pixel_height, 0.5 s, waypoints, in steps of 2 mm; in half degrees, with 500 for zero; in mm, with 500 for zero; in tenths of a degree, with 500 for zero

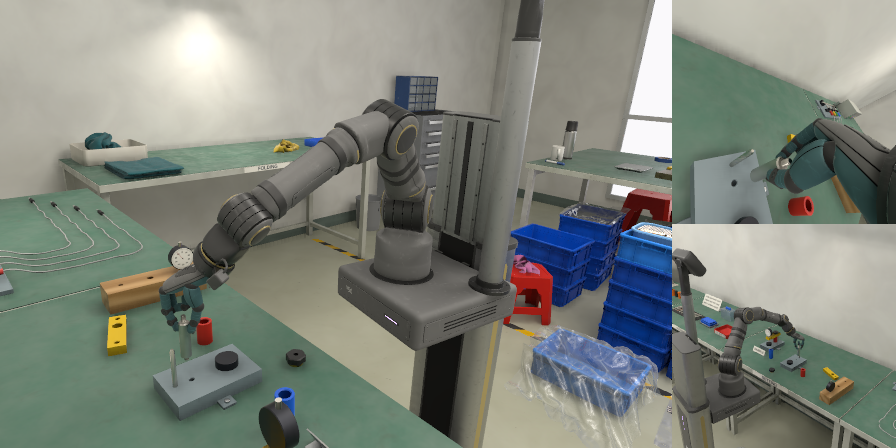R -234 405 664, -1 100 0, -98 -1 21, 6, tips 13 26 104, 13 51 105, 5 37 53. Base. Camera 1324, 1 32 95, 100 -3 0

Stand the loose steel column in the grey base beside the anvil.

R187341449500501499494t501512496i502488495m500500501 B500500500
